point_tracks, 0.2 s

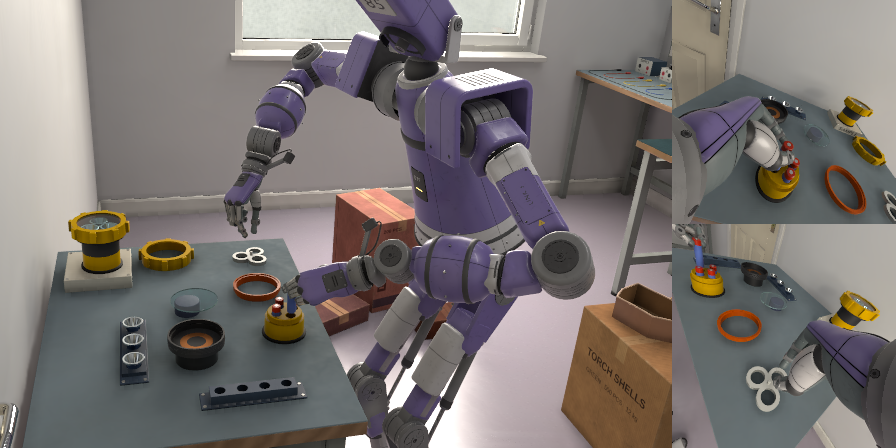R -209 16 1736, 11 95 28, -62 28 -73, 6, tips 15 31 124, 16 61 125, 6 44 74, -10 40 66. L -83 123 1403, -55 24 80, 78 -21 59, 5, tips 15 -33 124, 15 -60 125, 6 -45 63, -10 -43 56. Base. Camera 794, 6 -91 -40
0: (240.7, 181.0, 1.703)
1: (251.7, 228.0, 1.746)
2: (243.9, 231.2, 1.727)
3: (0.015, 0.031, 0.124)
4: (0.016, 0.061, 0.125)
5: (0.006, 0.044, 0.074)
6: (-0.010, 0.040, 0.066)
10: (325.7, 275.0, 1.306)
11: (297.5, 284.7, 1.410)
12: (287.2, 288.0, 1.395)
13: (0.015, -0.033, 0.124)
14: (0.015, -0.060, 0.125)
15: (0.006, -0.045, 0.063)
16: (-0.010, -0.043, 0.056)
base: (0.000, 0.000, 0.000)

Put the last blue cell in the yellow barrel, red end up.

0: (240.7, 181.0, 1.703)
1: (251.7, 228.0, 1.746)
2: (243.9, 231.1, 1.727)
4: (0.015, 0.062, 0.126)
10: (325.8, 276.2, 1.307)
11: (296.5, 285.9, 1.409)
12: (288.1, 288.6, 1.397)
13: (0.016, -0.043, 0.121)
14: (0.017, -0.050, 0.122)
16: (-0.010, -0.042, 0.056)
